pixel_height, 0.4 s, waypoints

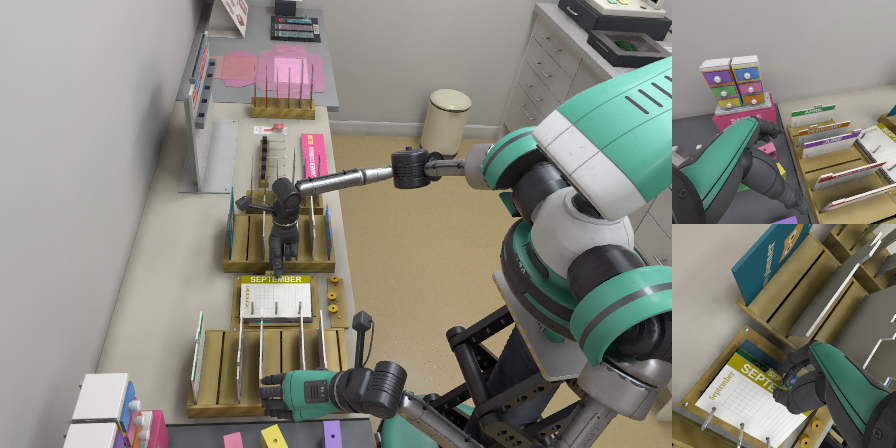R -65 977 928, 5 77 -63, -9 63 77, 12, tips 14 33 124, 23 60 126, 5 60 126, -10 42 56, -22 42 52. L 6 830 526, -10 83 55, 99 1 16, 96, tips 15 12 123, 21 -106 124, 4 -106 125, -13 -107 122, -28 -104 102. Base. Camera 1001, 6 65 75, 100 -9 0

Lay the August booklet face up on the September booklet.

R276263044519476513501t501499500i500502500m501501499r500497509l500499505 L298381171 B500500500
